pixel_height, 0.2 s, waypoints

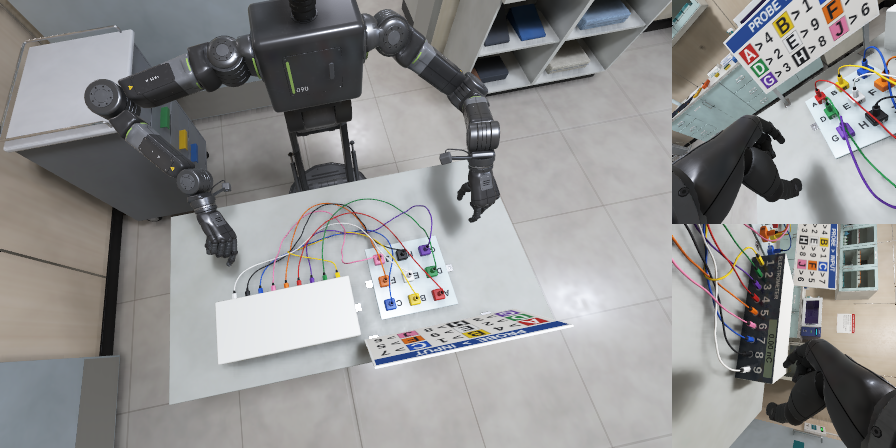R -376 831 228, -31 67 -67, 87 -8 -49, 39, tips 15 9 124, 15 84 125, 6 44 74, -10 40 66, -22 39 60. L 349 830 367, -3 100 -4, -29 3 96, 40, tips 15 -9 124, 15 -85 125, 6 -44 74, -10 -40 66, -21 -39 59. Base. Camera 1003, -4 93 36, 100 5 0

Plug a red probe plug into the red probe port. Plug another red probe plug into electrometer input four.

done
